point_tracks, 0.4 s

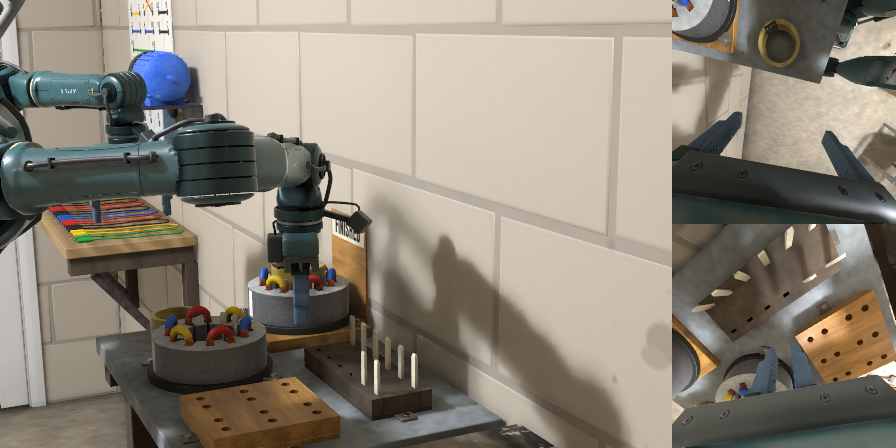R -48 125 1403, 1 98 20, 6 20 -98, 20. L -351 -21 1736, 3 98 21, -92 11 -38, 110. Base. Camera 1367, -2 -98 -20
0: (298.8, 228.3, 1.379)
1: (300.2, 308.3, 1.423)
2: (301.0, 316.6, 1.384)
10: (126.3, 141.8, 1.710)
11: (93.5, 215.0, 1.711)
12: (168.4, 206.9, 1.761)
base: (0.000, 0.000, 0.000)

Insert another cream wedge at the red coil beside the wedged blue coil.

0: (348.5, 243.6, 1.335)
1: (344.7, 326.2, 1.377)
2: (355.4, 334.4, 1.340)
10: (126.3, 142.0, 1.711)
11: (93.4, 215.1, 1.711)
12: (168.3, 207.1, 1.761)
